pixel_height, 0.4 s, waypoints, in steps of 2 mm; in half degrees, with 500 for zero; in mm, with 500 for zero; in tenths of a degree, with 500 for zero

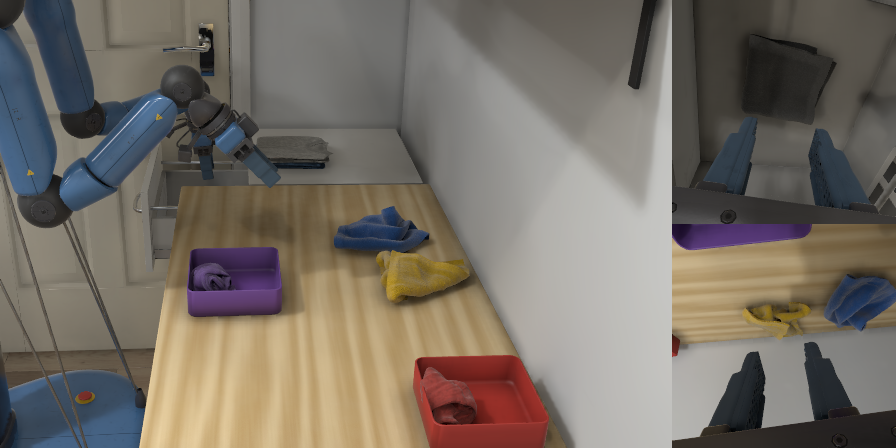R -102 583 1431, 67 74 8, -18 6 98, 36. L -313 843 2089, 10 99 13, -10 -12 99, 47. Base. Camera 1590, 1 43 90, 100 -3 0

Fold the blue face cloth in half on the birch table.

R269173504500499500500 L209149401496501493503 B500500500
